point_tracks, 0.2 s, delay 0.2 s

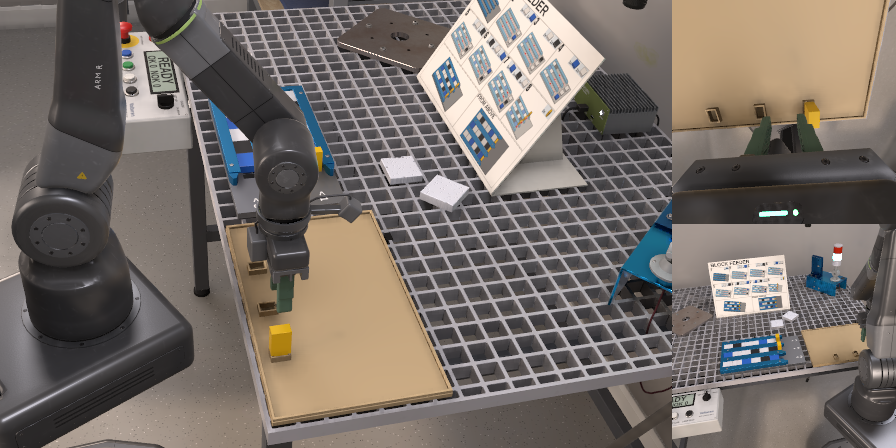R -76 94 1176, -6 76 64, 24 64 -73, 34. Camera 1771, 6 -77 -63
0: (282.2, 225.1, 1.099)
1: (276.4, 278.2, 1.195)
2: (284.0, 305.3, 1.156)

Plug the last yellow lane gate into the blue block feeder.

0: (282.7, 247.3, 1.065)
1: (276.7, 300.9, 1.161)
2: (284.6, 329.4, 1.122)
